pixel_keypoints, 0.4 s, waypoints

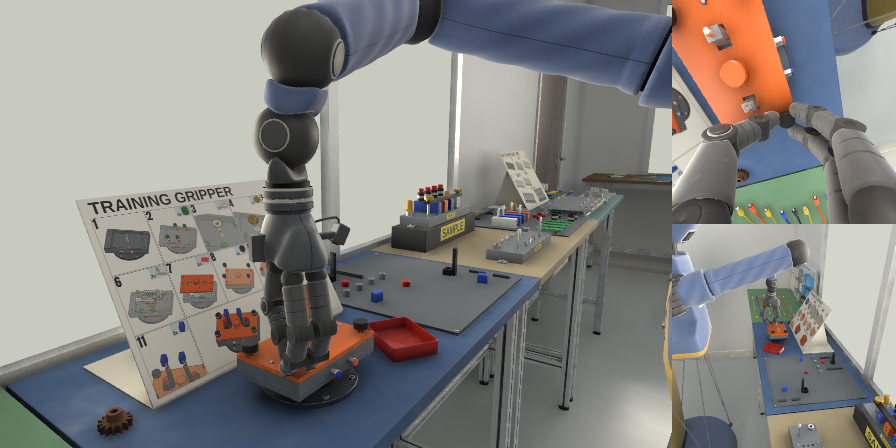R -54 159 570, 2 99 15, 52 12 -85, 10, tips 0 -17 176, 15 16 177, -15 16 177. Base. Camera 342, -1 -98 -19

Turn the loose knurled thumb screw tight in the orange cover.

R457546502460683495456692506t500513494i500492497m500492497 B500500500
